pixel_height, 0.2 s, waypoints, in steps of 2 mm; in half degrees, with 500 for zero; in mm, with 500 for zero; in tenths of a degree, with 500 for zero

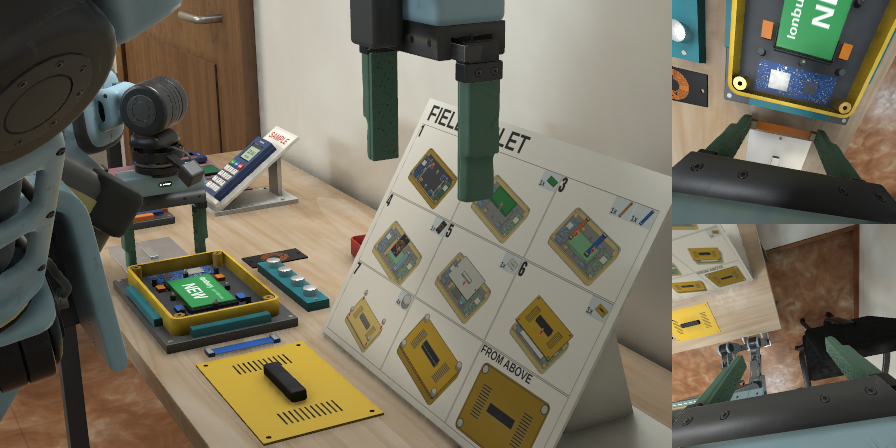R 52 182 696, 0 100 -1, 42 -1 -91, 110. L -250 497 1435, 0 100 0, -90 0 -43, 87. Base. Camera 1283, -1 31 95, 100 3 0

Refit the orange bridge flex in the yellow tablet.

R426158551501500499500 L164234408500499500491 B500500500
